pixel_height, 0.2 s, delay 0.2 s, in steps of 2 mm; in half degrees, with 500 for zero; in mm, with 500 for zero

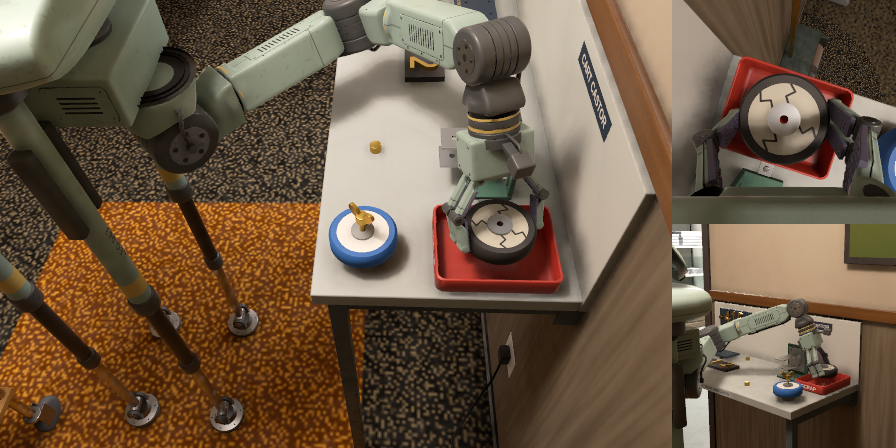R 176 627 453, 10 91 -41, -97 0 -23, 99. Camera 1549, -6 79 61, 100 8 0

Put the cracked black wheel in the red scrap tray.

R494244443499501500481
